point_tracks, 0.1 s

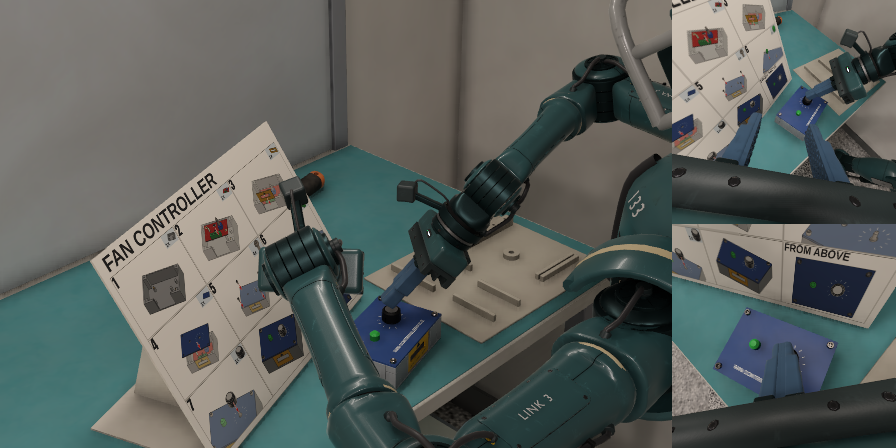R 77 101 1545, -62 71 33, -9 -49 87, 0. L -19 61 1310, 7 10 99, 100 2 -8, 50. Base. Camera 1783, -2 -87 -49
0: (447.9, 234.5, 1.505)
1: (391.9, 299.8, 1.537)
2: (390.0, 292.0, 1.554)
10: (308.7, 268.8, 1.190)
11: (348.5, 275.8, 1.307)
12: (289.1, 274.3, 1.312)
base: (0.000, 0.000, 0.000)

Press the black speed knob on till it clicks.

0: (448.0, 234.5, 1.505)
1: (391.9, 299.9, 1.537)
2: (390.0, 292.0, 1.554)
10: (308.8, 268.6, 1.190)
11: (348.6, 275.6, 1.307)
12: (289.2, 274.1, 1.312)
